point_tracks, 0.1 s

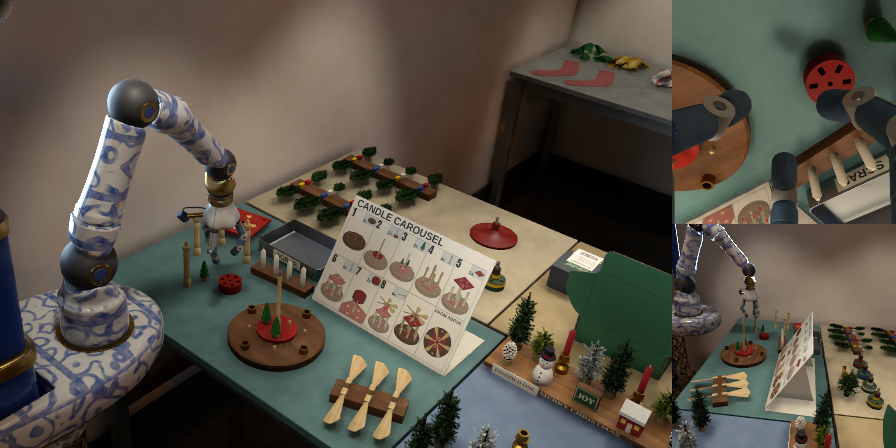R -285 68 1863, -8 82 56, 25 -53 81, 46, tips 0 -31 147, 27 15 147, -27 16 147. Base. Camera 1937, 9 -86 -51
0: (219.7, 210.4, 1.796)
1: (215.0, 258.1, 1.837)
2: (225.0, 243.2, 1.890)
3: (0.000, -0.031, 0.147)
4: (0.027, 0.015, 0.147)
5: (-0.027, 0.016, 0.147)
base: (0.000, 0.000, 0.000)

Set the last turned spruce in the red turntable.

0: (212.6, 208.2, 1.845)
1: (207.6, 255.2, 1.882)
2: (218.3, 241.4, 1.936)
4: (0.027, 0.016, 0.147)
